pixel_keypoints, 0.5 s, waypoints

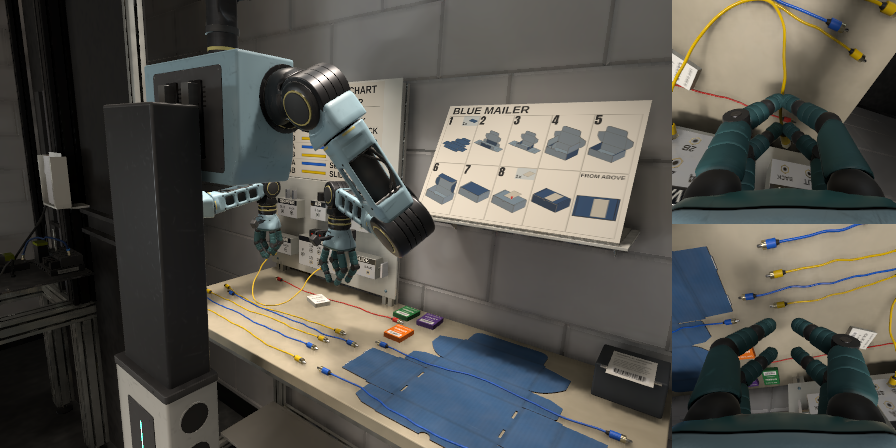R 7 140 1089, -2 98 21, -65 -17 74, 15, tips 19 -16 131, 19 15 131, -19 16 131, -19 -15 131. L -228 95 1396, -2 98 21, -92 -10 38, 0, tips 18 4 132, 19 -6 133, -19 -8 132, -19 5 132. Base. Camera 520, 2 -98 -21

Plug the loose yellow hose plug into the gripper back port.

R502512501505580503498577498t500500500i500499500m500500500r500499500 L431486497429537497434538497t500482490i500530482m500527483r500473483 B500500500
